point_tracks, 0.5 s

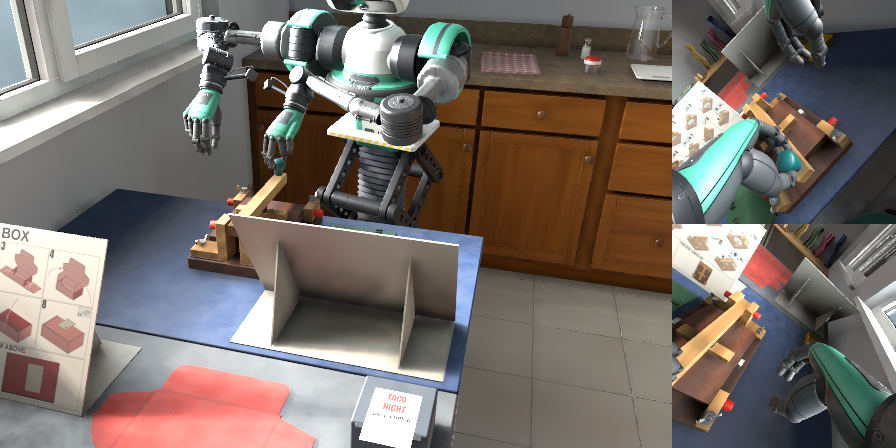R -318 -196 1615, -1 89 46, -32 44 -84, 30, tips 15 24 125, 24 70 126, 6 69 125, -10 40 66, -21 39 60. L -150 -162 1663, -2 88 48, 52 -40 75, 27, tips 15 -26 124, 24 -67 125, 6 -68 125, -10 -43 56, -22 -42 51. Base. Camera 1542, 0 -89 -46
0: (204.9, 99.1, 1.560)
1: (213.9, 142.1, 1.636)
2: (204.2, 148.8, 1.594)
3: (0.015, 0.024, 0.125)
4: (0.024, 0.070, 0.126)
5: (0.006, 0.069, 0.125)
6: (-0.010, 0.040, 0.066)
7: (-0.021, 0.039, 0.060)
10: (276.0, 116.8, 1.605)
11: (282.5, 158.0, 1.680)
12: (272.0, 163.9, 1.645)
13: (0.015, -0.026, 0.124)
14: (0.024, -0.067, 0.125)
15: (0.006, -0.068, 0.125)
16: (-0.010, -0.043, 0.056)
17: (-0.022, -0.042, 0.051)
base: (0.000, 0.000, 0.000)

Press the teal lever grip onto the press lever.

0: (205.0, 99.1, 1.560)
1: (214.0, 142.1, 1.637)
2: (204.2, 148.8, 1.594)
3: (0.016, 0.024, 0.125)
5: (0.006, 0.068, 0.125)
6: (-0.010, 0.040, 0.065)
10: (276.1, 119.6, 1.608)
11: (281.0, 161.5, 1.678)
12: (273.9, 165.5, 1.654)
13: (0.017, -0.051, 0.116)
14: (0.022, -0.056, 0.122)
15: (0.006, -0.055, 0.120)
16: (-0.010, -0.044, 0.056)
17: (-0.021, -0.041, 0.052)
